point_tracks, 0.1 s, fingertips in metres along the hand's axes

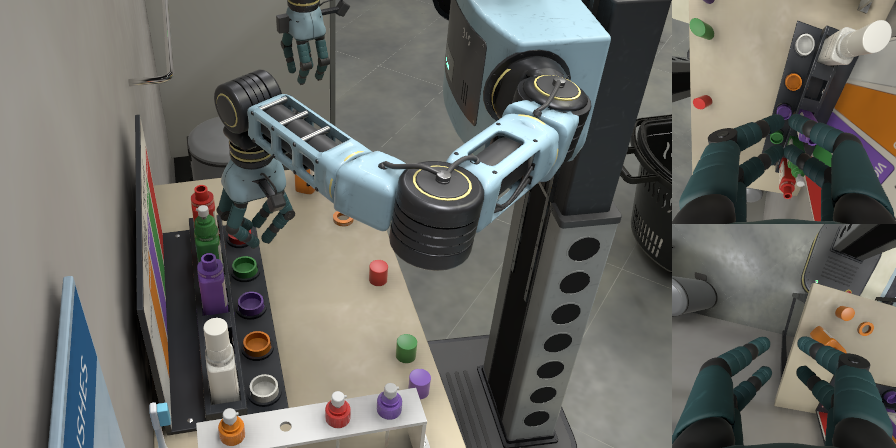R -59 -299 1541, 0 75 66, 44 59 -68, 28, tips 19 -22 131, 19 22 131, -19 22 131, -19 -22 131. L -115 10 1155, -2 75 66, -89 28 -35, 3, tips 18 12 128, 19 -7 126, -19 -7 126, -19 8 126. Base. Camera 1789, 0 -75 -66
0: (302.9, 11.4, 1.462)
1: (299.3, 63.3, 1.557)
2: (309.5, 74.6, 1.525)
3 thumb: (0.019, -0.022, 0.131)
4 index: (0.019, 0.022, 0.131)
5 middle: (-0.019, 0.022, 0.131)
6 ring: (-0.019, -0.022, 0.131)
10: (251.9, 163.8, 1.076)
11: (248.6, 232.2, 1.151)
12: (263.5, 227.6, 1.159)
13 thumb: (0.018, 0.012, 0.128)
14 index: (0.019, -0.007, 0.126)
15 middle: (-0.019, -0.007, 0.126)
16 ring: (-0.019, 0.008, 0.126)
base: (0.000, 0.000, 0.000)

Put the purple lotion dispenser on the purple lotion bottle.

0: (302.9, 11.5, 1.462)
1: (299.3, 63.3, 1.557)
2: (309.4, 74.6, 1.525)
4 index: (0.019, 0.022, 0.132)
6 ring: (-0.019, -0.022, 0.132)
10: (286.7, 192.6, 1.032)
11: (275.8, 266.7, 1.100)
12: (304.6, 253.2, 1.121)
13 thumb: (0.018, 0.022, 0.131)
14 index: (0.019, -0.022, 0.131)
15 middle: (-0.019, -0.022, 0.131)
16 ring: (-0.019, 0.022, 0.131)
